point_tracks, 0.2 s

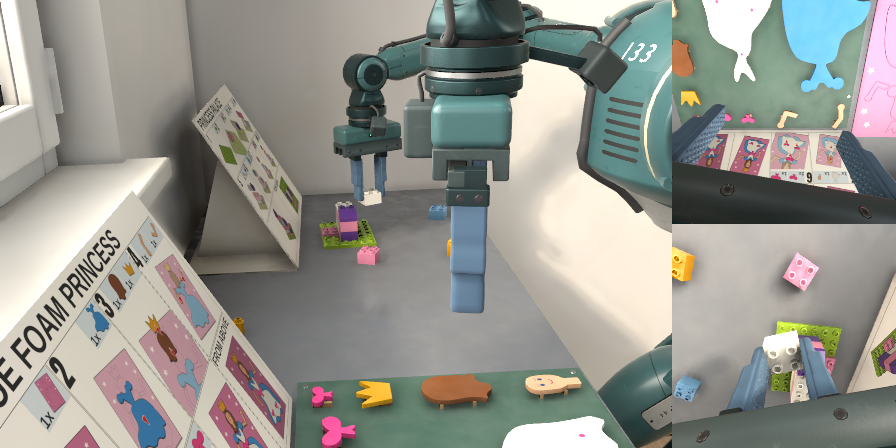R 60 -58 1263, 5 95 32, -91 17 -37, 31. L 96 25 509, 4 95 32, -19 33 -93, 110. Base. Camera 461, -4 -95 -32
0: (366.0, 123.7, 1.224)
1: (381.1, 188.3, 1.272)
2: (355.7, 192.8, 1.253)
10: (472.0, 89.6, 0.470)
11: (466.4, 295.7, 0.449)
12: (470.2, 227.7, 0.569)
base: (0.000, 0.000, 0.000)

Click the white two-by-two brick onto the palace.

0: (351.7, 119.5, 1.257)
1: (359.1, 184.1, 1.298)
2: (348.5, 185.2, 1.294)
